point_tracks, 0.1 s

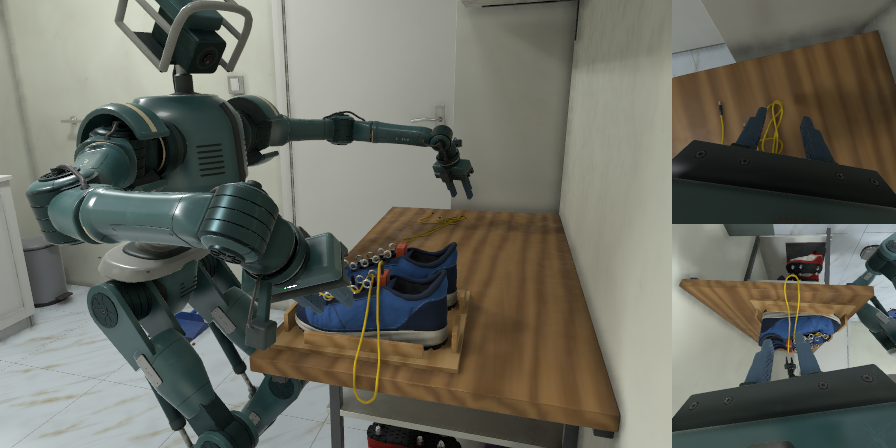R -6 95 647, 41 46 79, -91 24 33, 30. L 392 -95 1611, 41 74 53, 67 15 -73, 48. Base. Camera 435, -3 -96 -27
0: (283.7, 260.1, 0.553)
1: (348.4, 294.7, 0.639)
2: (312.0, 302.6, 0.656)
10: (449.3, 161.7, 1.547)
11: (469.9, 193.8, 1.586)
12: (451.5, 191.4, 1.636)
base: (0.000, 0.000, 0.000)

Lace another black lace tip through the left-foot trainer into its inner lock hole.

0: (284.2, 260.3, 0.553)
1: (348.7, 295.0, 0.639)
2: (312.4, 302.8, 0.656)
10: (444.0, 163.0, 1.520)
11: (464.8, 197.1, 1.555)
12: (443.4, 194.7, 1.608)
